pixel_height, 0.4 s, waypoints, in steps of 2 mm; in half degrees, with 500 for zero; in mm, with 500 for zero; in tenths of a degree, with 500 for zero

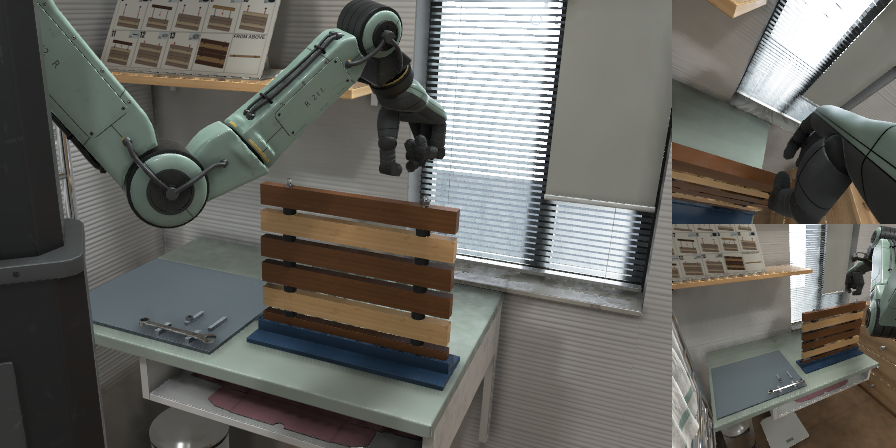R 114 257 1030, 1 100 0, 66 -1 75, 11, tips 22 35 129, 23 78 131, 8 52 89, -13 49 79. Base. Camera 1342, 0 31 95, 100 -1 0

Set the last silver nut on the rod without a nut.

R321164543500494500500t500500500i500500500m500500500r500500500 B500500500
